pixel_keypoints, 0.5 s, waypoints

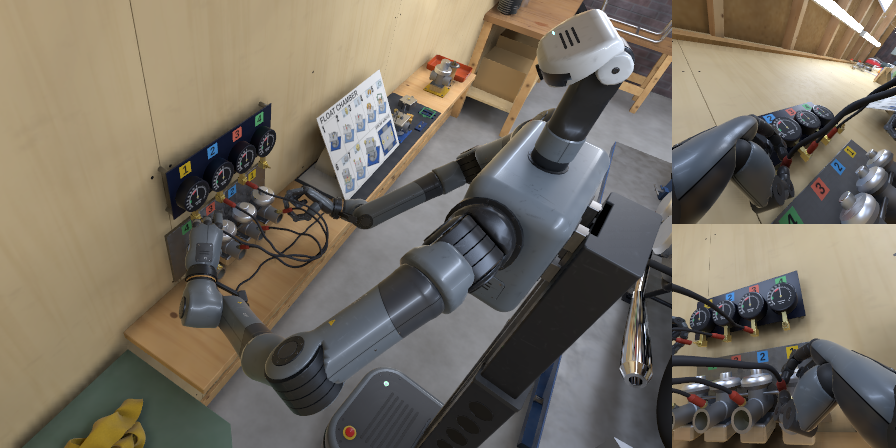R -143 -38 1296, -89 45 -10, -44 -89 -14, 0, tips 17 35 108, 25 57 109, 6 45 63, -14 44 55. L -290 4 1056, -26 -37 89, -17 93 33, 0, tips 17 -35 108, 25 -57 109, 6 -45 63, -14 -43 56. Base. Camera 1039, 14 -68 -72

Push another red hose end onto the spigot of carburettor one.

R486451499451483500448474500t504511494i499490494m500500500r500500500 L376533499t504489493i499510494m500500500r500500500 B500500500
